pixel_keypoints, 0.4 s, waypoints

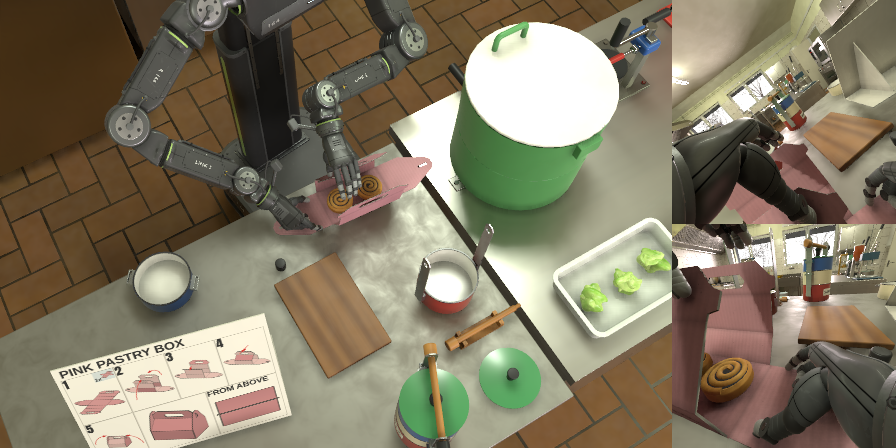R -58 -24 1816, 65 4 76, 43 80 -41, 49, tips 16 -3 103, 12 81 104, 5 37 62, -8 34 55, -17 32 50. L 4 -93 1685, 8 79 61, -36 -55 76, 81, tips 13 11 103, 18 -89 104, 4 -90 105, -10 -90 102, -24 -88 86. Base. Camera 1628, -1 -44 -90

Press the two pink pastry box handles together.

R443480502471470501482500502t494502500i500498501m500500500r500500500l500500501 L502397507503454500518479495t500498501i500500500m500500500l500500500 B500500500
